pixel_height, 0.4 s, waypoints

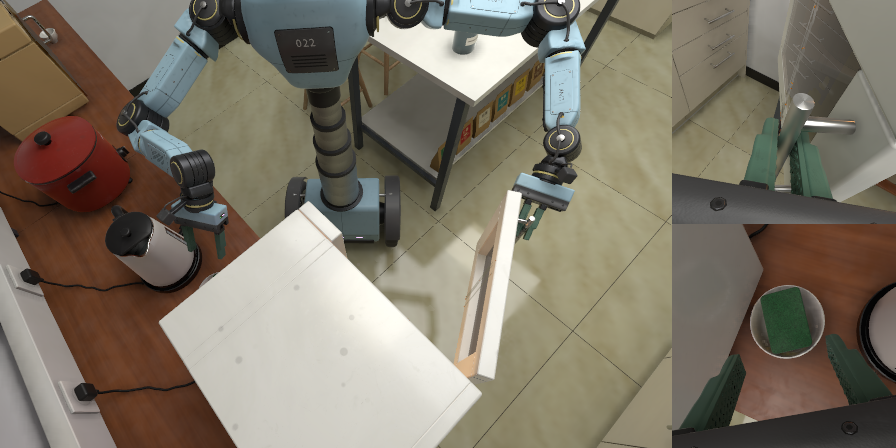R -394 771 340, -14 84 -52, -96 0 28, 70. L 335 783 352, -42 47 -78, -88 0 47, 12. Camera 969, -10 89 45, 99 11 0

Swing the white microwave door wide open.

R205248198 L533236186499498500488
